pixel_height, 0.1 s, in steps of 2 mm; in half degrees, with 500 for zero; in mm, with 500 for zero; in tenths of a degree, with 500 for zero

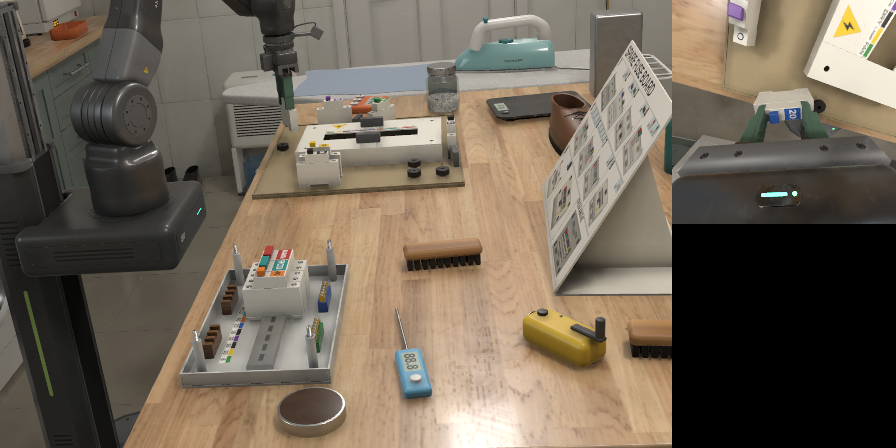R -161 500 1959, 0 100 0, 31 0 -95, 44. Base. Camera 1460, -4 38 92, 100 10 0

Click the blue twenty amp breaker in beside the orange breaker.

R283081502500500500490 B500500500
